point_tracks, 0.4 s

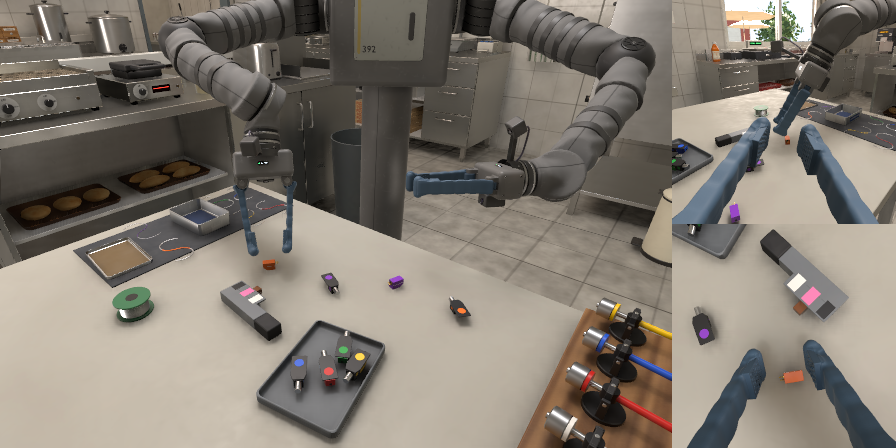R -114 37 690, 8 100 1, -99 8 -14, 39. L 140 -68 675, -99 6 -9, -11 -31 95, 28. Camera 415, -1 -88 -47
0: (263.7, 175.5, 0.690)
1: (286.2, 243.1, 0.695)
2: (251.6, 246.0, 0.686)
10: (485.3, 179.4, 0.686)
11: (413.2, 180.1, 0.698)
12: (421.8, 186.2, 0.652)

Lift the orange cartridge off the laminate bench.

0: (261.9, 174.3, 0.704)
1: (284.6, 240.2, 0.715)
2: (251.0, 243.3, 0.707)
10: (485.3, 179.4, 0.686)
11: (413.1, 180.2, 0.698)
12: (421.8, 186.2, 0.652)
